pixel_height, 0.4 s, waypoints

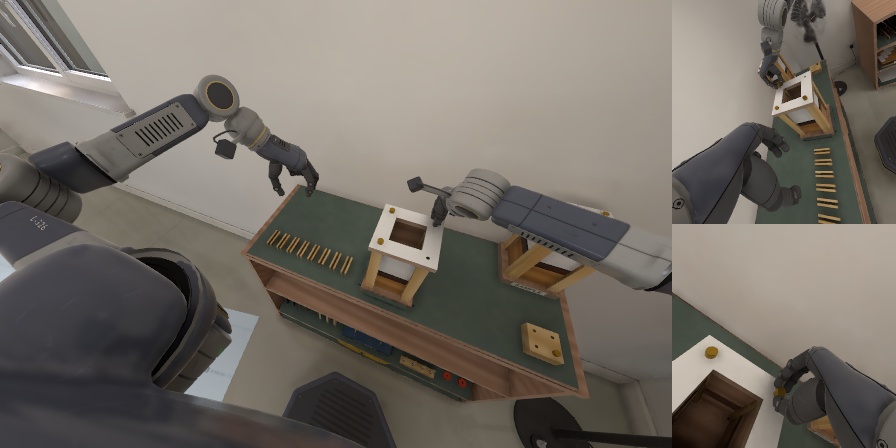R 272 452 401, 1 100 6, 40 -6 91, 9, tips 14 34 124, 24 57 125, 5 59 124, -10 43 56, -22 42 51. L -102 370 422, 0 100 0, -100 0 -7, 50, tips 15 -14 125, 24 -79 126, 6 -79 125, -10 -40 66, -21 -39 59. Base. Camera 753, 0 76 65, 100 0 0

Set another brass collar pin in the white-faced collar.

R438214316495499500517t501492500i500511500m501508501r500499503l501499503 L294190383500500500501t500500500i500500500m500499500r500500500l500500500 B500500500
